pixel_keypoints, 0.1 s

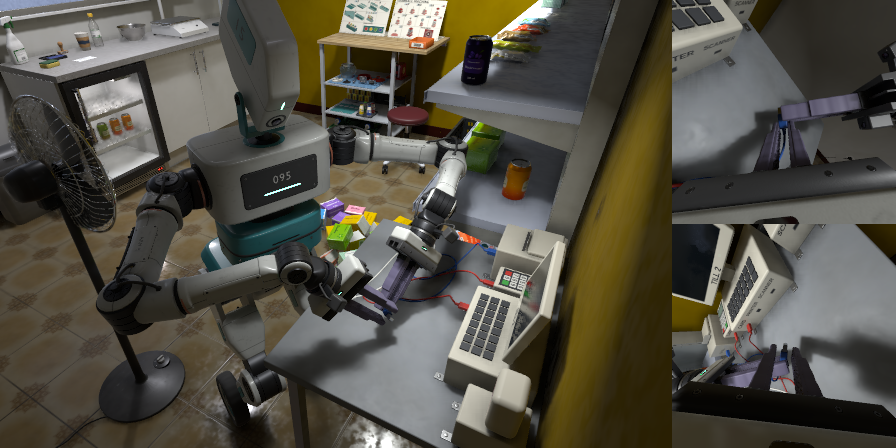R 104 189 903, 69 46 56, -66 71 24, 28. L 105 180 931, -49 86 -11, -69 -46 -55, 14. Base. Camera 745, -2 -83 -56

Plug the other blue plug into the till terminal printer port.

R507598494 L573550500544618504550623496 B500500500
